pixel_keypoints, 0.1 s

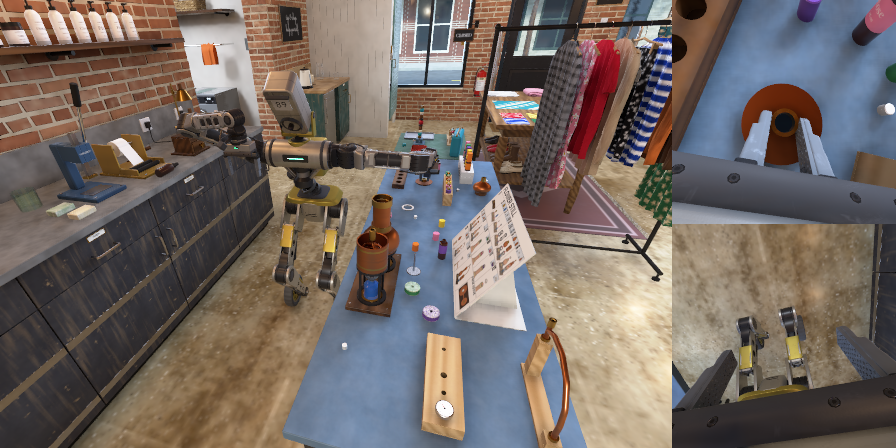R -358 -202 1278, 4 86 51, -97 -9 23, 110. L 483 -247 1778, 11 45 89, 99 5 -15, 28. Base. Camera 751, -4 -86 -51

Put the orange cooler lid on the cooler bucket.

L590410499588430500585430498 B500500500
